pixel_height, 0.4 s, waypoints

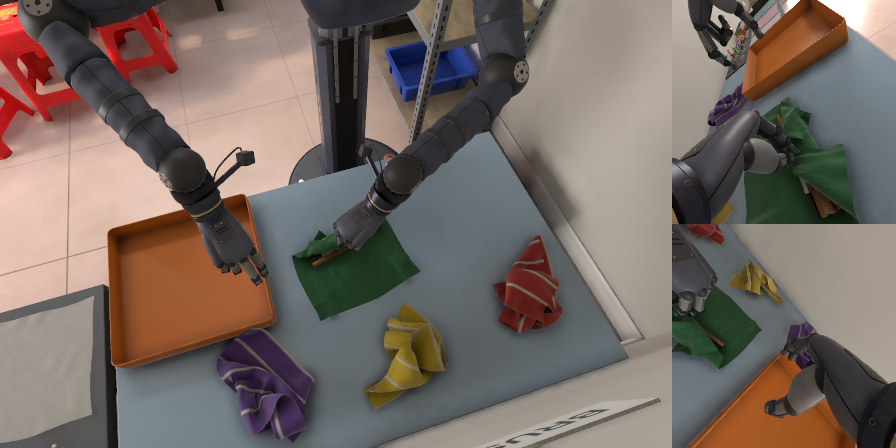R -197 715 289, -1 100 0, 57 1 -82, 75, tips 15 1 125, 24 92 126, 6 91 125, -10 41 66, -21 40 59. L 9 809 372, 0 100 0, 87 0 50, 0, tips 14 -38 125, 23 -50 125, 7 -50 126, -10 -43 56, -22 -42 51. Base. Camera 847, -3 89 45, 100 3 0

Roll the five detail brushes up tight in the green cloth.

R248257132500500500501t500500500i500500500m500500500r500500500l500500499 L350238036t502481493i499505498m498509495r500500500l501500500 B500500500
